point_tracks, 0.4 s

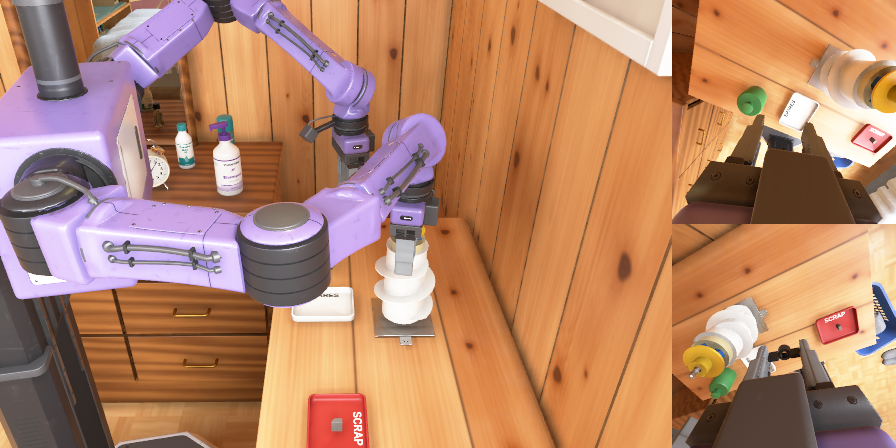R 115 58 961, 0 85 52, -20 51 -83, 43. L 28 -76 1170, 1 85 53, 27 50 -82, 54. Camera 795, 0 -85 -52
0: (409.0, 194.6, 0.898)
1: (406.2, 247.5, 0.987)
2: (402.4, 268.8, 0.935)
10: (349.1, 130.2, 1.107)
11: (354.4, 194.0, 1.139)
12: (343.7, 177.5, 1.200)

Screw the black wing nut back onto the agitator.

0: (414.6, 138.9, 0.969)
1: (404.9, 194.4, 1.054)
2: (414.8, 208.4, 1.010)
10: (317.9, 155.3, 1.210)
11: (323.3, 213.8, 1.240)
12: (314.4, 196.9, 1.305)
